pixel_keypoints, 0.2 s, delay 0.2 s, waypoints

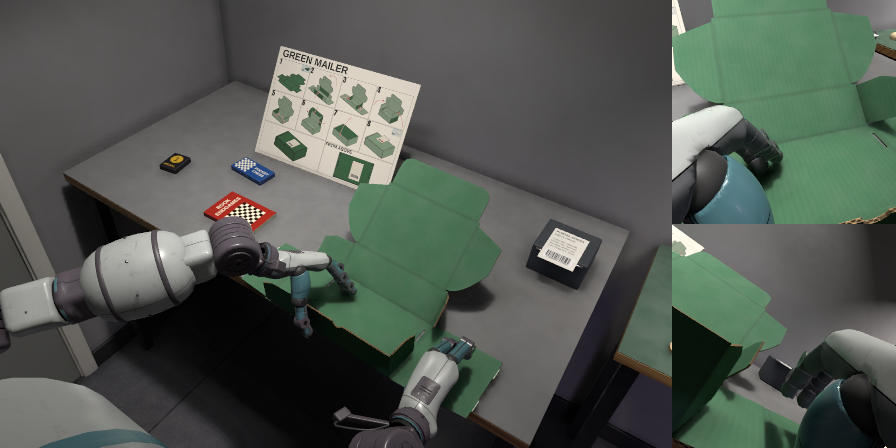R 197 278 1013, 40 22 89, 47 -88 0, 91, tips 21 2 153, 30 114 155, 6 113 154. L -18 171 1125, 36 86 36, -60 51 -61, 119, tips 22 9 151, 30 -130 154, 6 -130 155. Base. Camera 900, 2 -75 -66

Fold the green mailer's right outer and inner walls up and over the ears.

R594712479596753481627668482t500500500i500501500m500499500 L469553505470658503509601502t500499500i501500500m497504501 B501500500
